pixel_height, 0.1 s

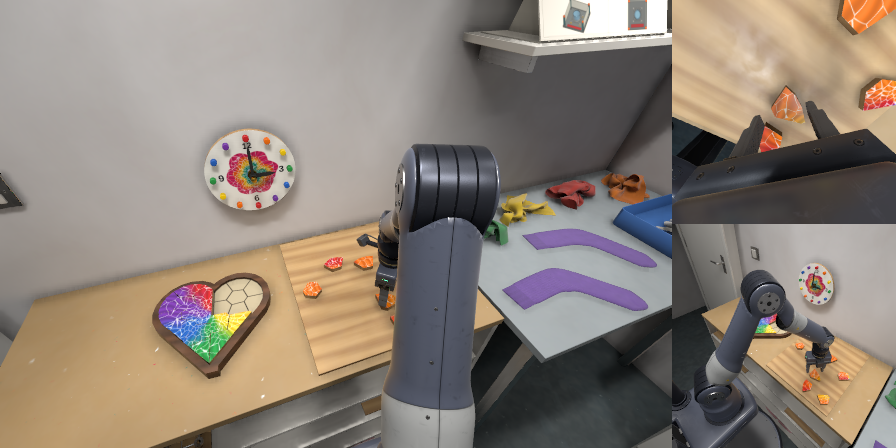R 134 647 515, 0 100 -1, 37 1 93, 63. Base. Camera 710, 0 63 78, 100 0 0

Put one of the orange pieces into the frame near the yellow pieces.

R387291060500497500500 B500500500
